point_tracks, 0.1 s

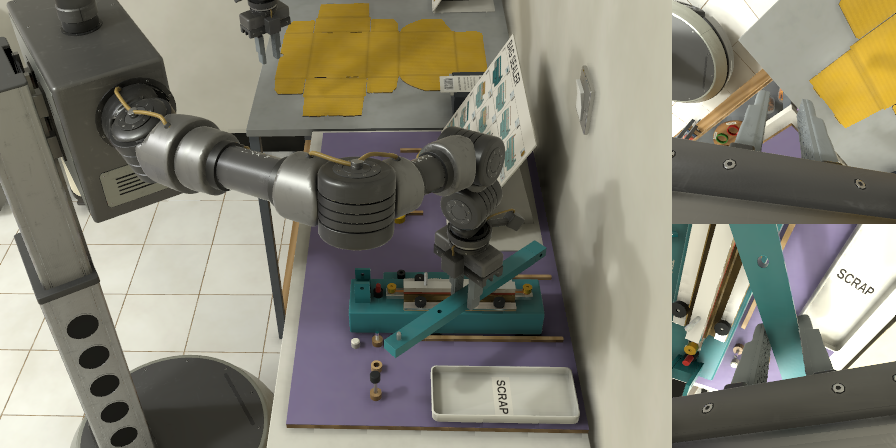R 217 120 1394, 5 76 65, 62 49 -62, 27. L -161 -406 2002, 6 76 65, 82 -41 40, 28. Base. Camera 1973, -6 -76 -65
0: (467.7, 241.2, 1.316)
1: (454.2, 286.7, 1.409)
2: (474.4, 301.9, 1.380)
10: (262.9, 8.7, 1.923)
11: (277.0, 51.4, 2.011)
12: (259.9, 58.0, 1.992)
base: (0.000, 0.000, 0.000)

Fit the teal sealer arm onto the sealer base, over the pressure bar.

0: (467.1, 234.0, 1.318)
1: (458.1, 285.4, 1.400)
2: (469.1, 289.5, 1.391)
10: (262.7, 8.7, 1.924)
11: (276.8, 51.4, 2.012)
12: (259.7, 57.9, 1.992)
